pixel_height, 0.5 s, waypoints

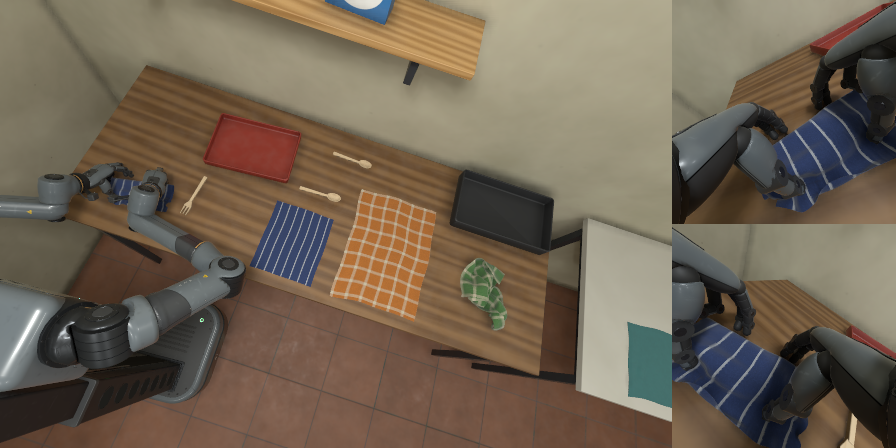R -509 1128 505, -21 98 6, 2 -6 100, 76, tips 17 -1 123, 28 92 125, 6 92 124, -13 40 67. L -619 1128 512, 22 97 1, -19 5 -98, 74, tips 17 -1 123, 28 -91 124, 6 -92 125, -13 -41 67. Base. Camera 1146, 11 94 33, 99 -11 0

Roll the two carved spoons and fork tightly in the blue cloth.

R155190015498502500459t500520500i498478500m500477500r500500500 L121186016498498501458t500479500i498522500m500523500r500500500 B500500500
